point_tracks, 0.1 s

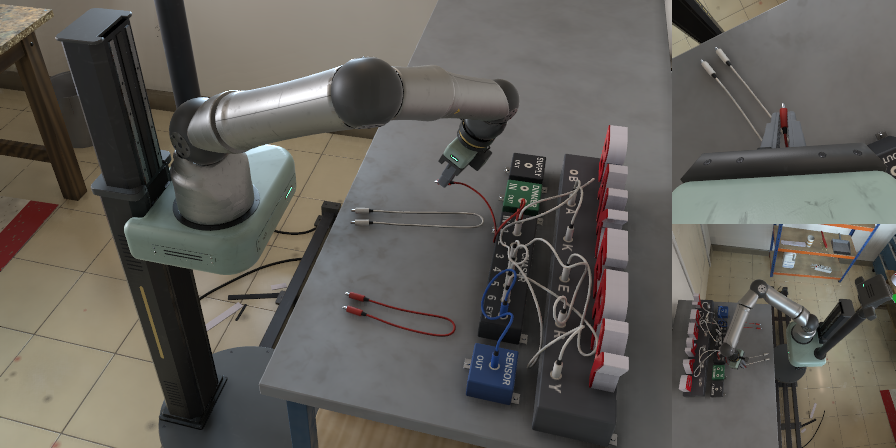R 222 -92 1436, -28 56 78, 60 -54 59, 10. Base. Camera 1764, -4 -76 -65
0: (471.2, 138.2, 1.342)
1: (441.9, 180.8, 1.427)
2: (449.5, 173.2, 1.445)
base: (0.000, 0.000, 0.000)

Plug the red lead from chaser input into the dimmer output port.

0: (469.4, 127.9, 1.344)
1: (449.1, 174.9, 1.428)
2: (454.2, 170.0, 1.440)
